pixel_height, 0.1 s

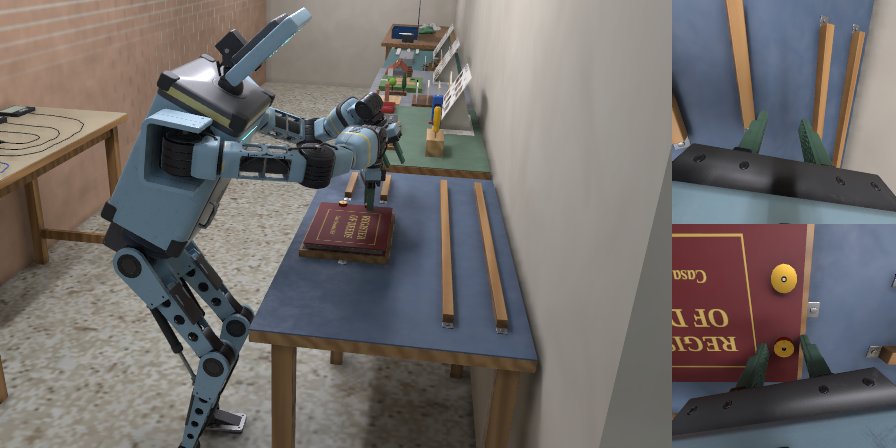R 127 722 1898, 0 100 -1, -9 1 100, 44. L 219 649 2106, 46 89 3, 83 -42 -36, 44. Base. Camera 778, 1 39 92, 100 -4 0

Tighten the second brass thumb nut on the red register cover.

R368201061500500500500 L394161129 B500500500
